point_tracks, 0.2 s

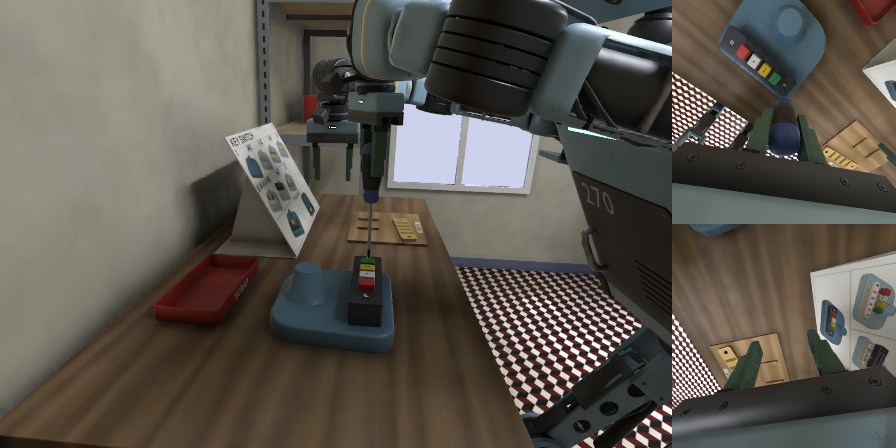R -7 -110 917, -1 95 31, -100 -4 8, 58. L 61 -96 691, -1 95 31, -37 -29 88, 29. Base. Camera 364, 2 -95 -31
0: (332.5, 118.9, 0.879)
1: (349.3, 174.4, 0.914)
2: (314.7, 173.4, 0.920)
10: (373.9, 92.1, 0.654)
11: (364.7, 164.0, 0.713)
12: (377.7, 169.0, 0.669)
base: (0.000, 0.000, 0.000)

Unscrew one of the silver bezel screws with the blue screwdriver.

0: (332.4, 119.1, 0.880)
1: (349.2, 174.5, 0.914)
2: (314.7, 173.5, 0.920)
10: (373.7, 91.7, 0.653)
11: (371.1, 165.0, 0.700)
12: (370.6, 167.1, 0.681)
